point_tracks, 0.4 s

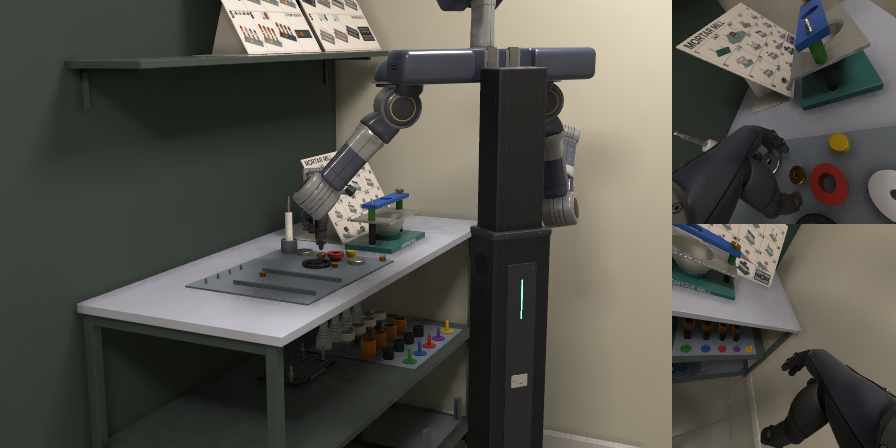R 619 -74 2790, 1 98 20, -37 -18 91, 84, tips 15 -3 124, 23 96 125, 7 96 125, -10 40 66, -22 39 60. L -44 55 2686, 1 98 20, 3 20 -98, 57, tips 15 -11 124, 24 -83 126, 6 -83 126, -10 -41 66, -21 -39 60. Base. Camera 644, -1 -98 -20
0: (537.2, 160.2, 2.766)
1: (545.7, 201.6, 2.743)
2: (526.4, 196.3, 2.838)
3: (0.015, -0.003, 0.124)
4: (0.023, 0.096, 0.125)
5: (0.007, 0.096, 0.125)
6: (-0.010, 0.040, 0.066)
7: (-0.022, 0.039, 0.060)
10: (319.4, 201.7, 2.663)
11: (320.1, 244.4, 2.649)
12: (319.9, 238.8, 2.724)
13: (0.015, -0.011, 0.124)
14: (0.024, -0.083, 0.126)
15: (0.006, -0.083, 0.126)
16: (-0.010, -0.041, 0.066)
17: (-0.021, -0.039, 0.060)
base: (0.000, 0.000, 0.000)

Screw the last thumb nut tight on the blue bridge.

0: (537.1, 160.2, 2.766)
1: (545.7, 201.7, 2.743)
2: (526.3, 196.3, 2.838)
4: (0.023, 0.097, 0.125)
7: (-0.021, 0.039, 0.060)
10: (319.7, 206.9, 2.666)
11: (320.5, 249.2, 2.658)
12: (320.2, 244.1, 2.723)
13: (0.015, -0.016, 0.124)
14: (0.023, -0.078, 0.126)
15: (0.006, -0.078, 0.126)
16: (-0.010, -0.041, 0.065)
17: (-0.021, -0.039, 0.059)
